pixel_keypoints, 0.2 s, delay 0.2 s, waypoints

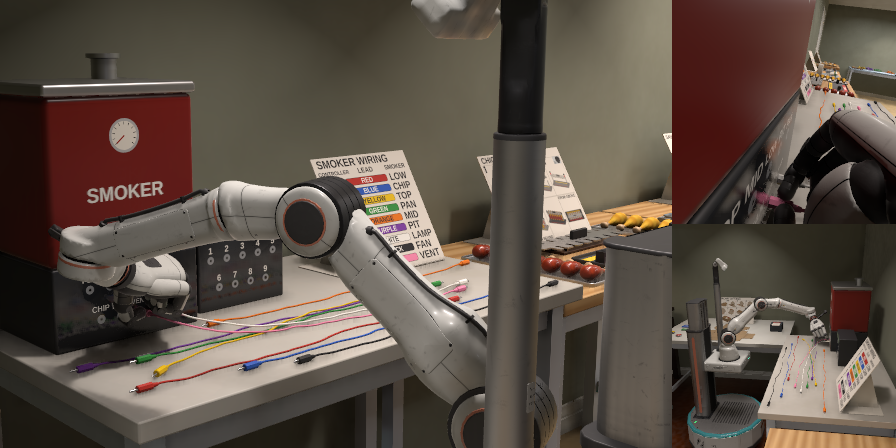R -345 165 1716, -16 72 68, 70 -40 59, 0, tips 22 51 154, 26 77 158, 9 64 89, -14 60 80, -31 59 73. Base. Camera 522, 0 -98 -18

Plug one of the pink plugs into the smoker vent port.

R312565502304636501316626503t506524487i505478484m500500501r500500500l500500499 B500501500
